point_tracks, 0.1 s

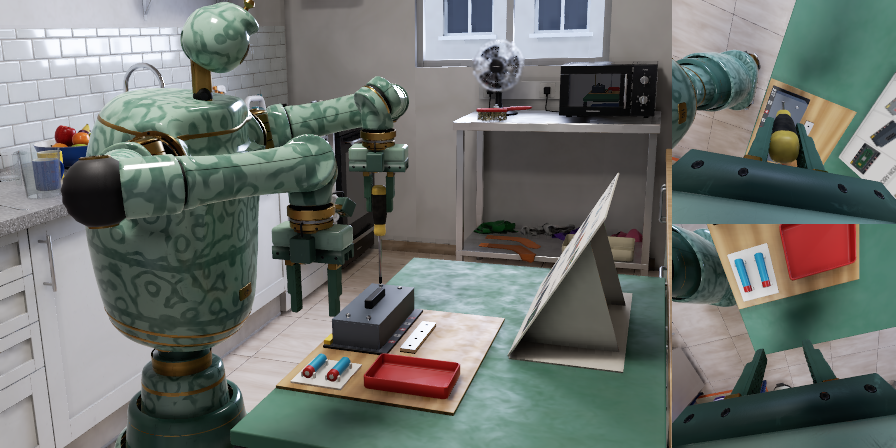R -31 120 1156, 4 97 24, 92 6 -38, 50. L 88 -37 1558, 4 96 28, 97 3 -24, 29. Base. Camera 568, -3 -97 -24
0: (310.8, 225.6, 1.127)
1: (293.1, 301.6, 1.169)
2: (336.2, 306.3, 1.143)
10: (377.5, 145.0, 1.525)
11: (390.9, 204.7, 1.552)
12: (366.8, 204.0, 1.564)
base: (0.000, 0.000, 0.000)

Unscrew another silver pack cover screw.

0: (310.9, 225.8, 1.127)
1: (293.1, 301.8, 1.169)
2: (336.3, 306.6, 1.143)
10: (377.0, 144.8, 1.525)
11: (387.0, 205.5, 1.544)
12: (372.0, 203.0, 1.570)
